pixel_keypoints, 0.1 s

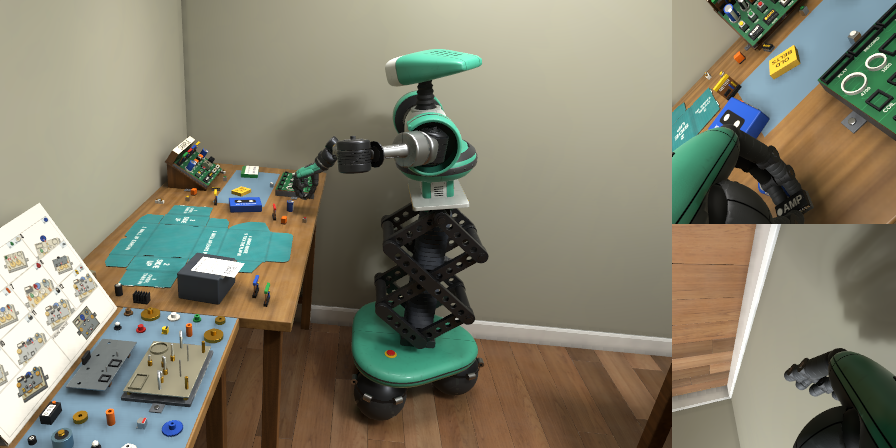R 527 187 2367, 93 22 -30, 18 45 88, 96, tips 15 -12 123, 21 106 124, 4 106 125, -13 107 122, -28 104 102. L -110 -106 1907, -8 91 40, 97 17 -18, 10, tips 15 -34 124, 24 -58 125, 6 -59 125, -10 -42 56, -22 -42 51. Base. Camera 1546, 7 -91 -41

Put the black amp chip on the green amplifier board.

R590551500t500500500i500500500m500500500r500500500l500500500 L473400532473446533468445531t501489497i499506498m500505498r500500500l501500500 B500500500
